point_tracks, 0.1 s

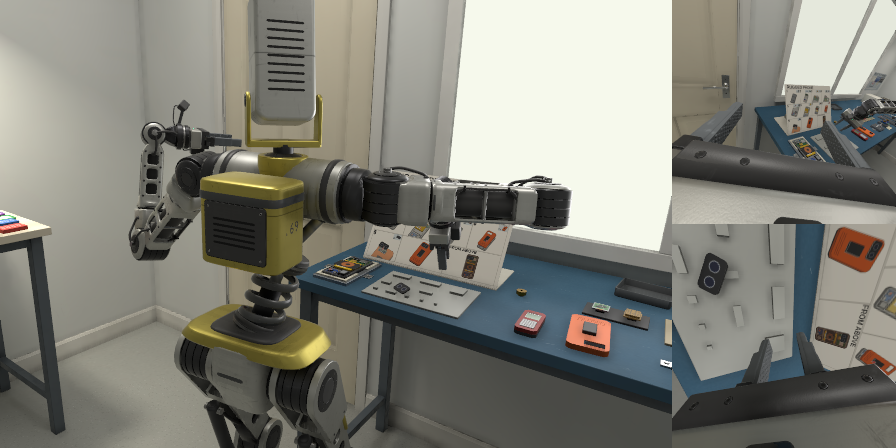R 282 93 1271, 17 82 55, 31 -58 75, 35. L -294 -237 1374, 91 -1 43, 41 26 -87, 110. Base. Camera 500, 4 -97 -26
0: (440.6, 221.2, 1.204)
1: (441.4, 265.5, 1.250)
2: (444.5, 252.1, 1.291)
10: (187.1, 136.3, 1.323)
11: (236.4, 142.0, 1.317)
12: (226.1, 136.8, 1.431)
base: (0.000, 0.000, 0.000)

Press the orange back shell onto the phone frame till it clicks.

0: (461.5, 225.3, 1.174)
1: (461.6, 270.9, 1.218)
2: (469.8, 257.9, 1.253)
10: (187.2, 136.3, 1.323)
11: (236.4, 142.0, 1.317)
12: (226.1, 136.8, 1.431)
